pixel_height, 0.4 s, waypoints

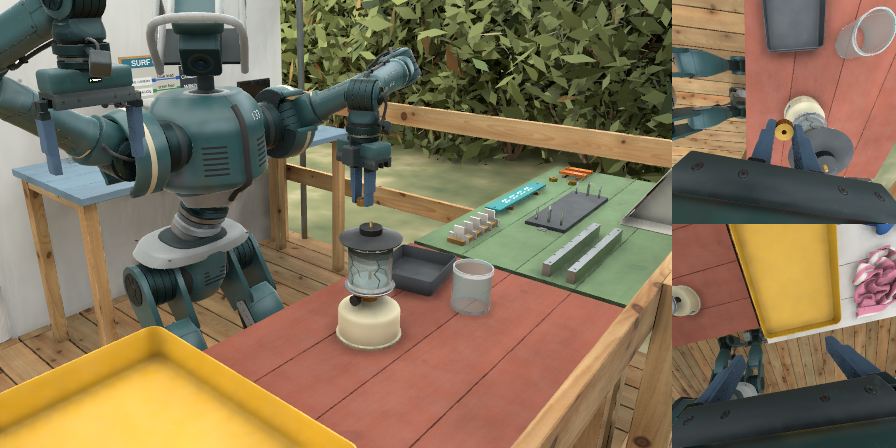R -331 203 784, 0 100 0, -66 0 -75, 110. L 54 378 1122, 0 100 -1, 67 -1 -74, 23. Base. Camera 632, 0 36 93, 100 0 0

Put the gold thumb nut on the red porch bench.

R097156429 L356250106500538500496 B500500500
